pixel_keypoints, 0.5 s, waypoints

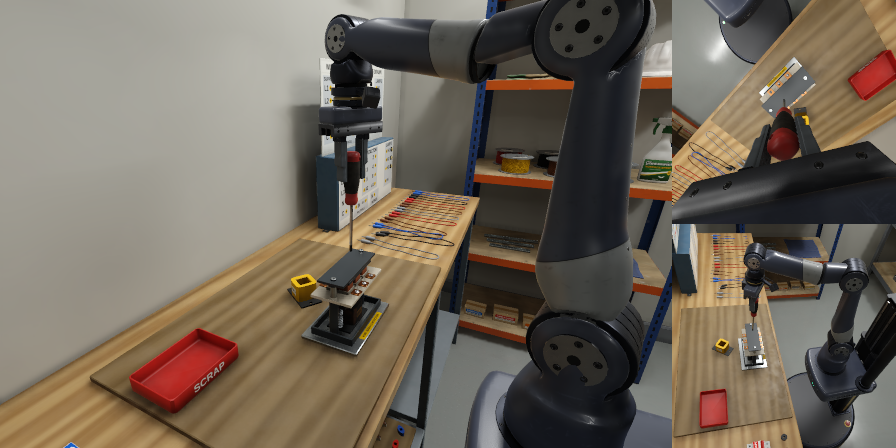R 29 -95 662, 2 93 36, -81 23 -55, 33. Base. Camera 489, -1 -93 -36

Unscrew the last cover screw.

R504317440510424415499423472 B500500500
